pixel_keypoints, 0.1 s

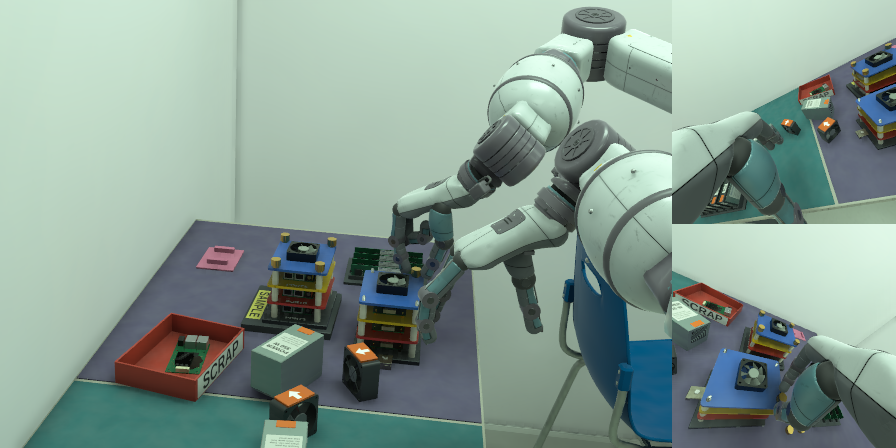R 132 67 1444, -9 92 38, -85 -27 45, 8, tips 20 38 153, 25 75 155, 9 56 79. L 187 127 1129, -5 93 36, 99 0 16, 119, tips 22 14 152, 30 -130 154, 6 -130 154. Camera 695, 5 -93 -36

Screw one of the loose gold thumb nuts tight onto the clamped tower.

R588459500587564499570556501t500499500i499502500m500499503 L654517500
